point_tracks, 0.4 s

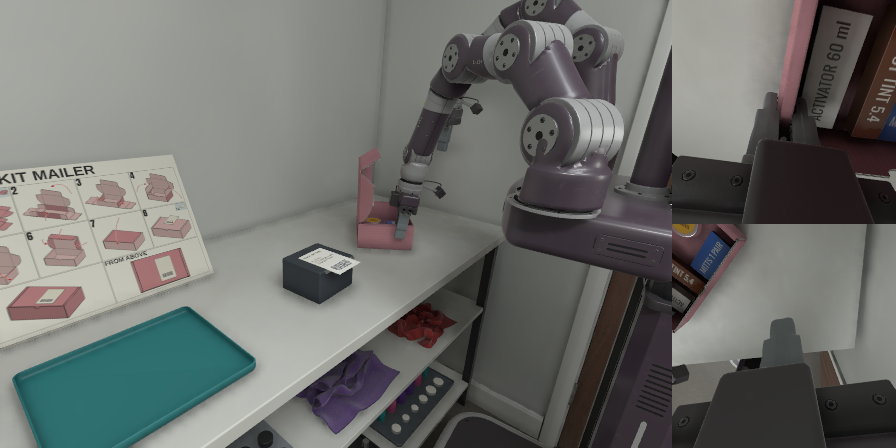R 342 -248 1193, -10 92 38, 63 -24 74, 0. L 179 25 1048, -16 93 34, 5 -34 94, 14. Base. Camera 423, 4 -94 -34
0: (449.7, 107.4, 1.147)
1: (440.1, 146.3, 1.186)
2: (442.6, 145.8, 1.201)
10: (407.8, 191.5, 1.007)
11: (397.7, 229.9, 1.064)
12: (399.0, 234.2, 1.032)
base: (0.000, 0.000, 0.000)

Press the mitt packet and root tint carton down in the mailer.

0: (449.6, 107.4, 1.147)
1: (440.0, 146.4, 1.186)
2: (442.6, 145.8, 1.201)
10: (404.5, 194.0, 0.978)
11: (395.8, 233.3, 1.036)
12: (393.9, 237.2, 1.007)
